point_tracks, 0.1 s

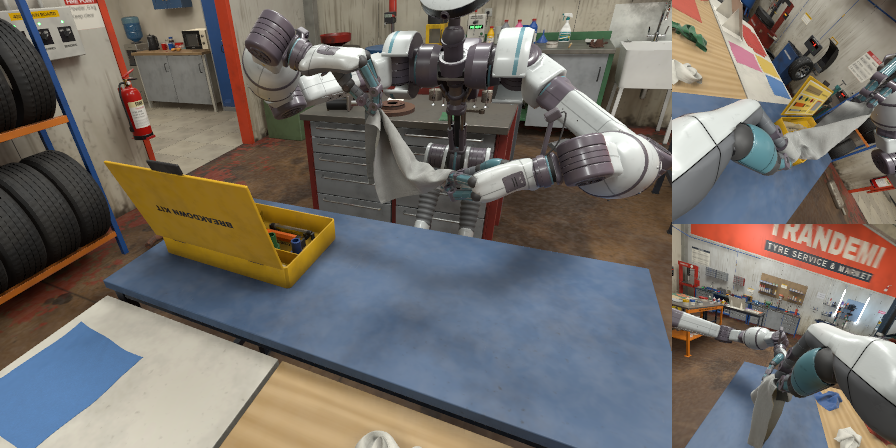R 78 -263 863, 55 68 49, 73 -11 -67, 0, tips 21 51 154, 31 66 155, 6 61 155. L 264 -103 889, -49 -13 86, 76 -54 35, 0, tips 20 -48 154, 31 -63 155, 6 -62 154. Base. Camera 668, -7 -86 -51
0: (341.0, 54.1, 0.805)
1: (367.0, 104.2, 0.870)
2: (374.3, 101.4, 0.857)
3: (0.021, 0.051, 0.154)
4: (0.031, 0.066, 0.155)
5: (0.006, 0.061, 0.155)
10: (497.0, 179.0, 0.786)
11: (455.1, 175.1, 0.893)
12: (449.2, 179.6, 0.886)
13: (0.020, -0.048, 0.154)
14: (0.031, -0.063, 0.155)
15: (0.006, -0.062, 0.154)
base: (0.000, 0.000, 0.000)

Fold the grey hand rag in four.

0: (329.7, 63.7, 0.823)
1: (359.2, 110.3, 0.886)
2: (365.6, 107.8, 0.870)
3: (0.023, 0.072, 0.146)
4: (0.029, 0.052, 0.150)
5: (0.007, 0.054, 0.152)
10: (503.3, 165.8, 0.770)
11: (460.3, 171.0, 0.880)
12: (454.9, 175.6, 0.872)
13: (0.023, -0.070, 0.147)
14: (0.029, -0.049, 0.149)
15: (0.007, -0.058, 0.152)
